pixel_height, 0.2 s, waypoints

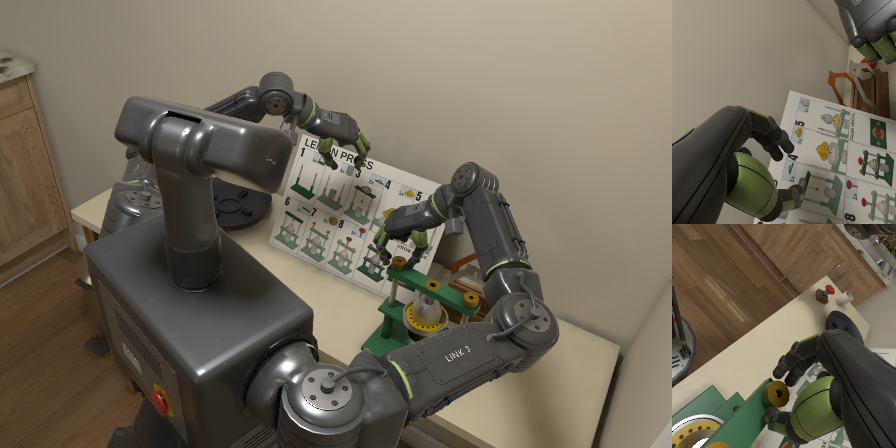R 173 737 833, 0 100 0, -96 0 27, 31, tips 15 24 124, 24 69 125, 6 69 125, -10 40 66, -21 39 60. L 63 644 1029, 22 95 22, -97 23 -2, 34, tips 14 -22 124, 24 -71 125, 6 -71 125, -10 -40 66, -21 -39 60. Base. Camera 977, 4 62 78, 100 -7 0

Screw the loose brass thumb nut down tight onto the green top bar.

R398259240500499500501t500500500i500500500m500499500r500500500l500500500 L345162334500500500501t500501500i500499500m500500500r500500500l500500500 B500500500
